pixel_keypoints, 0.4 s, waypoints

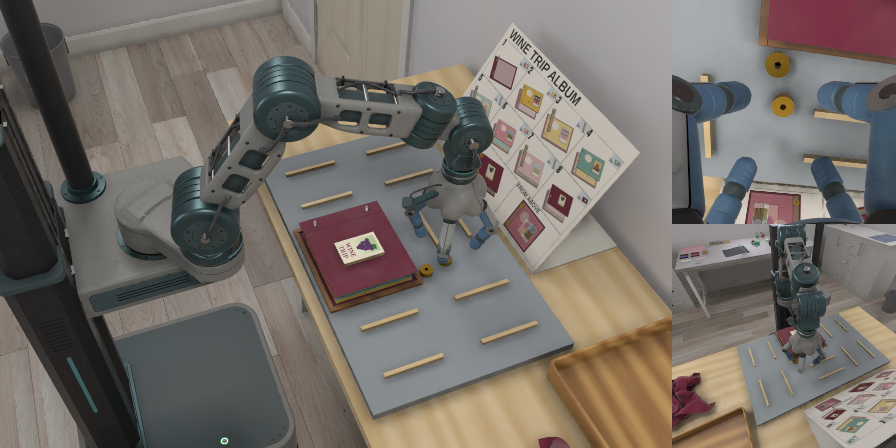R 205 21 1343, 0 66 75, 28 -72 64, 77, tips 0 -48 157, 48 0 157, 0 48 158, -48 0 158. Base. Camera 1111, 0 -67 -74

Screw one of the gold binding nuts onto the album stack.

R618450502607541508614497497t500512500i488500500m500488500r512500500 B500500500
